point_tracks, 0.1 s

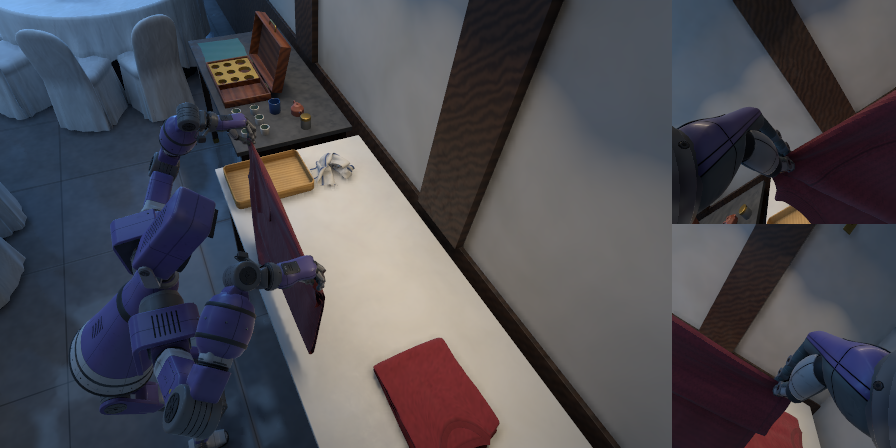R -55 144 1133, 38 47 80, 84 -53 -9, 0, tips 16 37 125, 22 51 126, 9 53 126, -12 47 122. L -296 -286 1503, 38 48 79, -84 54 8, 0, tips 16 -38 125, 21 -53 126, 7 -53 126, -13 -48 122. Base. Camera 1416, 4 -66 -75
0: (292.5, 260.0, 1.037)
1: (310.4, 280.5, 1.133)
2: (316.9, 276.5, 1.132)
3: (0.016, 0.037, 0.125)
4: (0.022, 0.051, 0.126)
5: (0.009, 0.053, 0.126)
6: (-0.012, 0.047, 0.122)
10: (229.3, 116.6, 1.408)
11: (246.8, 141.5, 1.504)
12: (251.6, 138.3, 1.502)
13: (0.016, -0.038, 0.125)
14: (0.021, -0.053, 0.126)
15: (0.007, -0.053, 0.126)
16: (-0.013, -0.048, 0.122)
base: (0.000, 0.000, 0.000)

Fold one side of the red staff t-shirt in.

0: (303.0, 259.8, 1.053)
1: (319.2, 280.4, 1.149)
2: (325.6, 276.5, 1.148)
3: (0.021, 0.081, 0.100)
4: (0.018, 0.024, 0.112)
5: (0.005, 0.039, 0.118)
10: (237.7, 118.1, 1.425)
11: (254.2, 142.9, 1.521)
12: (259.0, 139.8, 1.519)
13: (0.021, -0.083, 0.099)
14: (0.018, -0.026, 0.112)
15: (0.005, -0.038, 0.118)
16: (-0.012, -0.047, 0.122)
